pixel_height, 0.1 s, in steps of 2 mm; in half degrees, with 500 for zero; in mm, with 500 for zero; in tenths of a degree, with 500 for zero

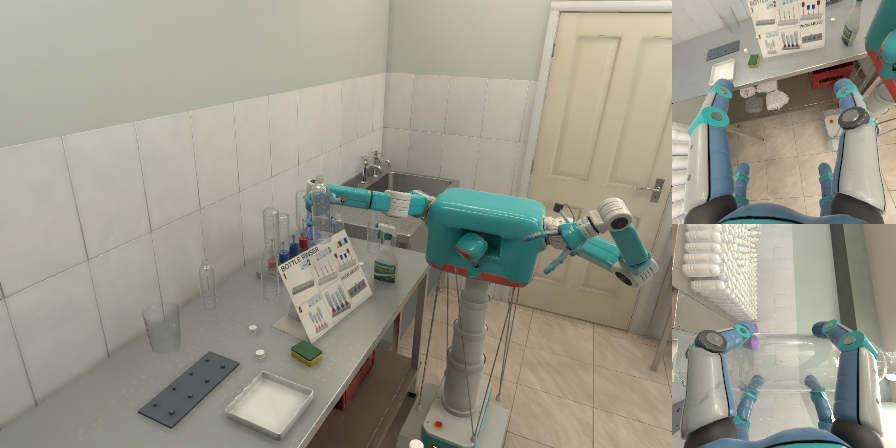R -39 522 1332, 13 -1 -99, -72 -69 -8, 81, tips 0 -49 123, 48 0 123, 0 45 123, -44 0 123. L 603 592 1224, -69 67 28, 5 -34 94, 126, tips 0 73 123, 73 0 123, 0 -73 123, -73 0 123. Base. Camera 1041, 1 39 92, 100 -1 0

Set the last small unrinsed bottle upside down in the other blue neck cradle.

R317200271494505488485t500507500i486500499m503489499r512500498 L540251224
